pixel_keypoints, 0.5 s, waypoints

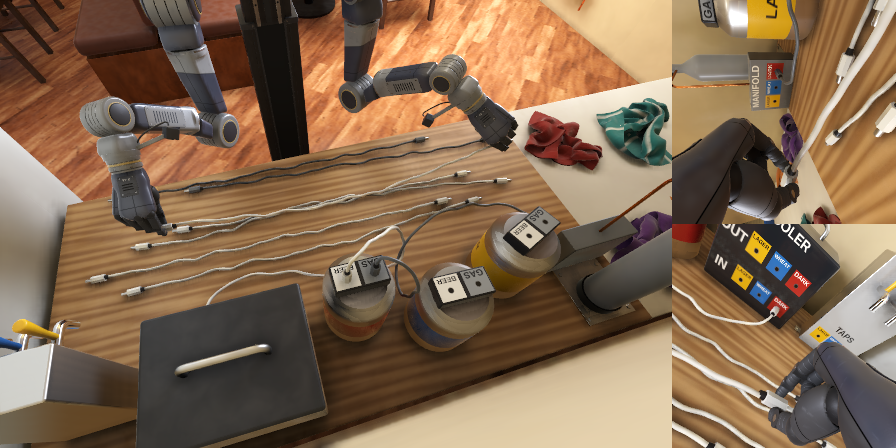R -381 7 731, 2 60 80, 27 77 -58, 4, tips 15 33 124, 16 59 126, 7 45 63, -10 42 56, -22 41 51. L 432 -211 866, 71 17 68, -30 -80 52, 4, tips 15 -33 124, 16 -60 125, 7 -45 63, -10 -43 56, -22 -42 51. Base. Camera 736, 0 -52 -85

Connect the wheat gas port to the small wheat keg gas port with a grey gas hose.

R299406601325458586325465593t502516495i502485494m500499500r500500500l501499500 L623353583641374573645380578t501490497i501510496m500500500r500500500l500500500 B500500500
